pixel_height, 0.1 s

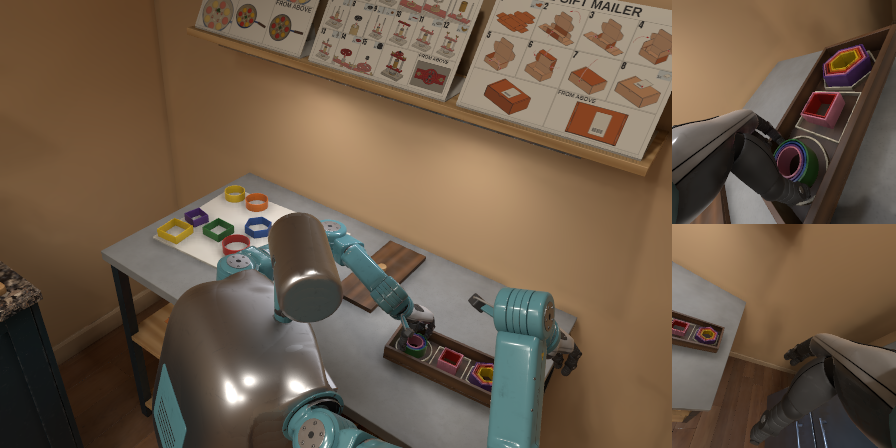R 377 721 637, 0 100 0, 89 0 45, 96, tips 15 -12 123, 21 106 124, 4 106 125. L 270 1067 1046, 0 100 0, -83 0 -56, 45, tips 15 -5 124, 15 -86 125, 7 -44 63. Base. Camera 1110, 3 56 83, 100 -6 0

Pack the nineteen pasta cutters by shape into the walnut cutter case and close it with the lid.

R535375390 L416334066500500500506t500505500i500494500m500501504
